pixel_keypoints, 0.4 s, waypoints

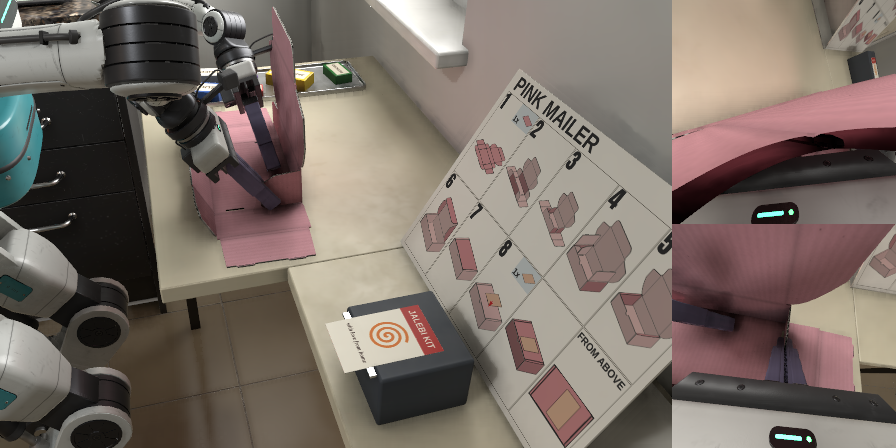R -107 -41 1052, 56 56 61, 28 57 -77, 2. L -112 -107 1141, 34 94 -9, 6 -12 -99, 0. Base. Camera 607, 1 -81 -59

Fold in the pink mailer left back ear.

R386404510434469507436477511 L402266513426358524427361529 B500500501
